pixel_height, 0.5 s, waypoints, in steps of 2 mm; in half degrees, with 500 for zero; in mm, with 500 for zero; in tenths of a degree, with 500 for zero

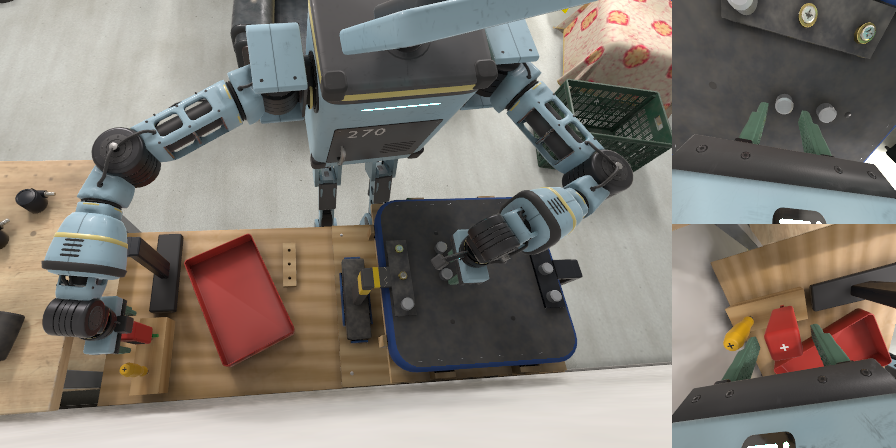R -415 903 108, -1 100 0, -6 0 100, 72. L 340 820 247, 0 100 0, -7 0 100, 44. Base. Camera 1836, 7 91 40, 100 -7 0

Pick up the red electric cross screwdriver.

R136333440499500500460 L428287515500499499500 B500500500
